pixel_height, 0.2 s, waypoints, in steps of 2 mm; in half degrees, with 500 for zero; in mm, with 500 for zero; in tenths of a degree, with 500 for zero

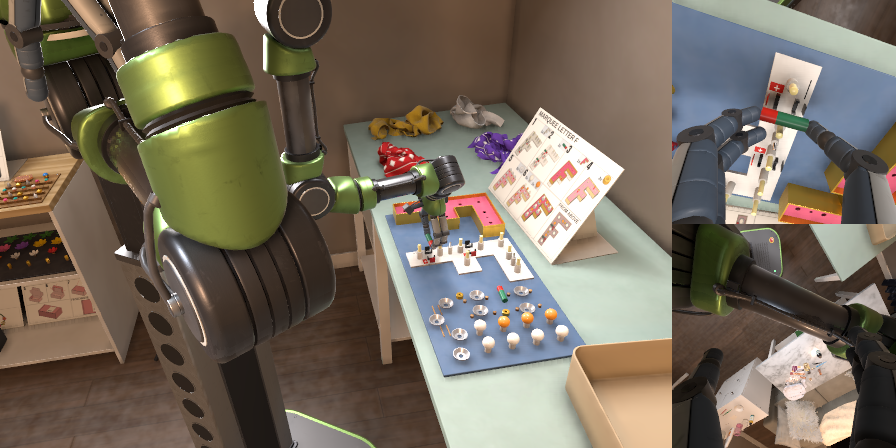R -219 137 430, 0 100 0, 89 0 -45, 126, tips 0 -75 146, 12 74 147, -12 74 147. L 182 857 1170, 0 100 -2, -30 2 95, 42, tips 0 31 146, 12 -32 147, -12 -26 146. Base. Camera 1736, -5 56 83, 100 9 0

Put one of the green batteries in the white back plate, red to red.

R091091800 L431239433500501500485t500497500i500505499m500499500 B500500499
